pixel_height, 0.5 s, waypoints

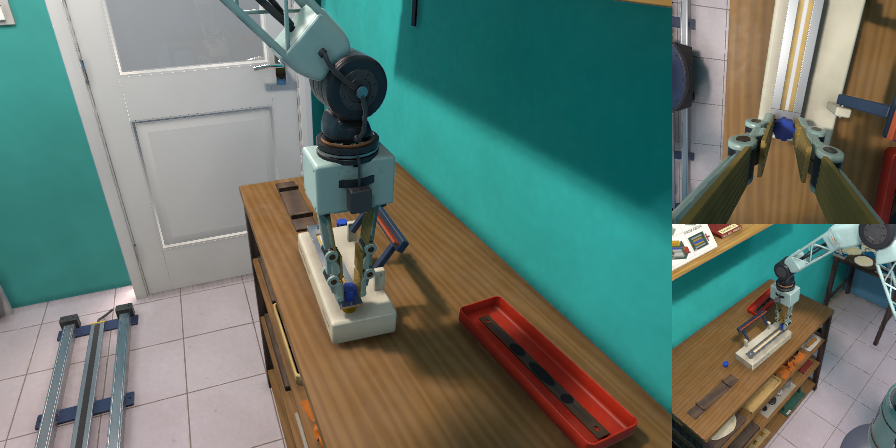R 13 504 637, 0 100 0, 96 0 29, 26. Camera 613, -1 52 85, 100 2 0

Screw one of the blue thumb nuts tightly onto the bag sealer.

R348282108500593500474
